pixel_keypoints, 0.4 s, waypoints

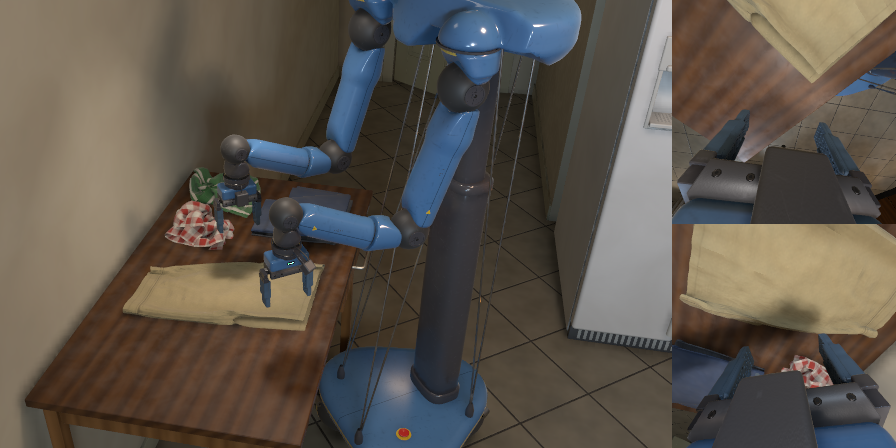R -265 -2 1984, -3 84 54, -90 21 -39, 94. L -116 167 1729, -3 84 54, 90 -22 39, 94. Base. Camera 2041, 3 -84 -54

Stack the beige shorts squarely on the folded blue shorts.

R401440500422491500382504500 L450542500 B504514477
